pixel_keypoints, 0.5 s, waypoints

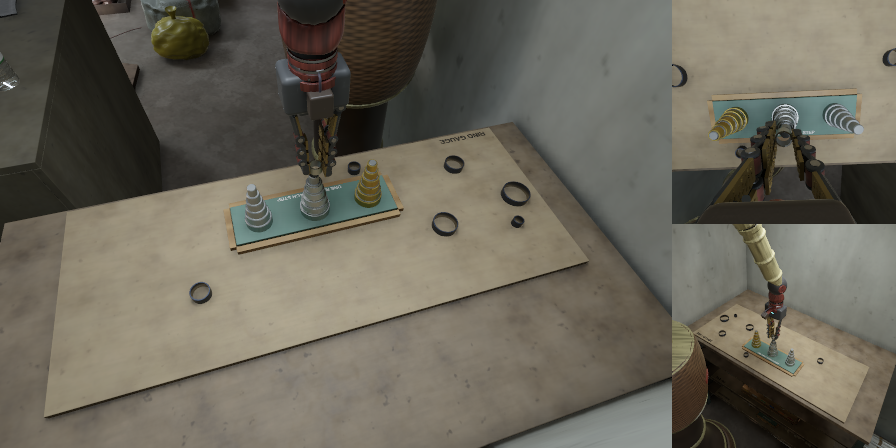R -35 -105 643, -3 56 82, -96 22 -18, 21. Camera 635, 3 -56 -83

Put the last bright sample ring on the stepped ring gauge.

R476318505486404502468409505
